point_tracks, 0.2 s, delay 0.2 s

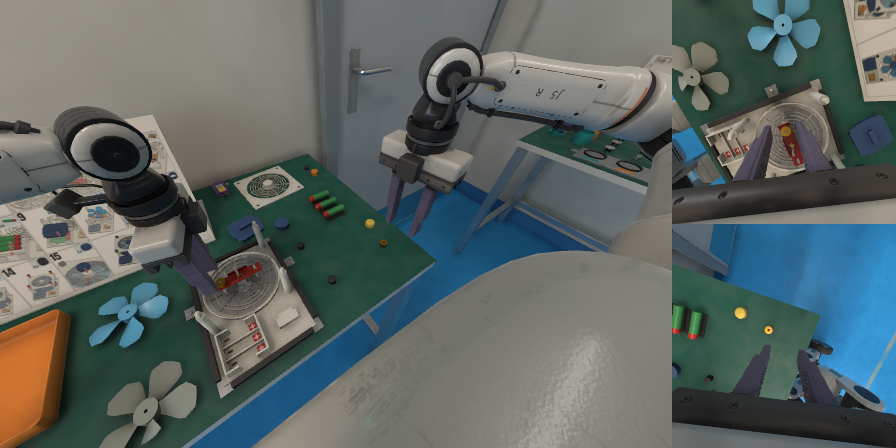R 136 -3 456, 0 70 72, 70 51 -50, 45. L -236 98 416, 0 70 72, -36 -67 65, 39. Base. Head -34 46. Camera 446, 0 -70 -72
0: (417.1, 170.2, 0.370)
1: (388.9, 213.7, 0.472)
2: (415.9, 229.6, 0.440)
10: (174.5, 232.7, 0.330)
11: (208.1, 263.0, 0.435)
12: (207.9, 289.4, 0.397)
base: (0.000, 0.000, 0.000)
head: (-0.588, 0.802)

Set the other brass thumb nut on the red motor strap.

0: (400.7, 182.6, 0.420)
1: (375.6, 223.9, 0.512)
2: (404.4, 228.7, 0.501)
10: (80.5, 243.9, 0.244)
11: (150.6, 278.4, 0.350)
12: (143.1, 313.9, 0.311)
